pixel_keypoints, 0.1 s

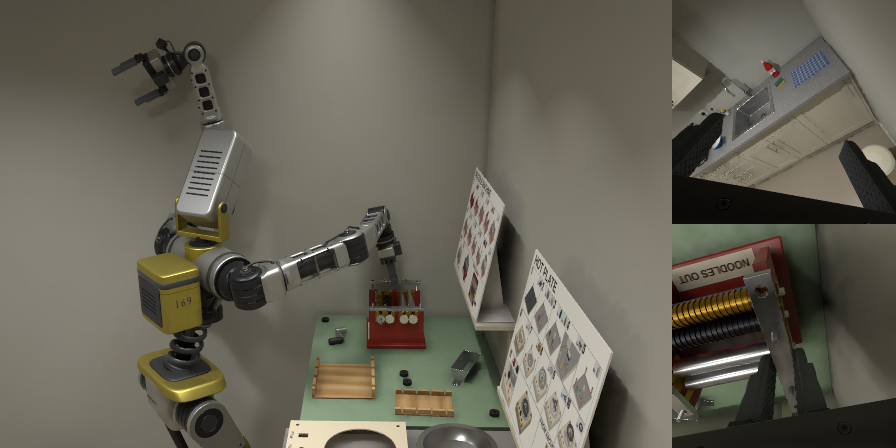R 181 171 2159, 25 93 27, 5 -29 96, 17. L -580 -383 1924, -90 44 2, 29 54 79, 110. Base. Camera 1806, -1 -96 -29

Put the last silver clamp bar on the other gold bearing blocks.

R548529501557584505556581497 L331266500
